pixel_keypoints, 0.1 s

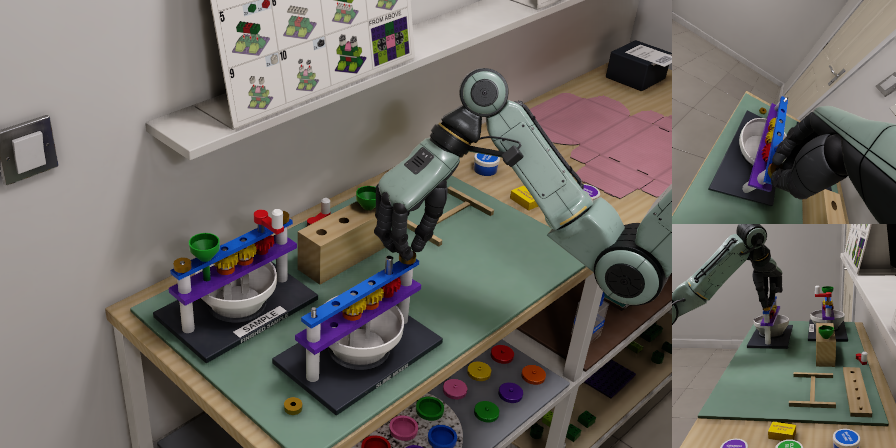R 117 32 1392, -3 81 58, -87 27 -42, 6, tips 19 43 149, 30 68 150, 8 68 150, -13 48 80. Base. Camera 1000, 3 -82 -57

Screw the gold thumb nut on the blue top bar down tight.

R578438503581529503565538501t500500500i501500501m500501500r500500500 B500500500
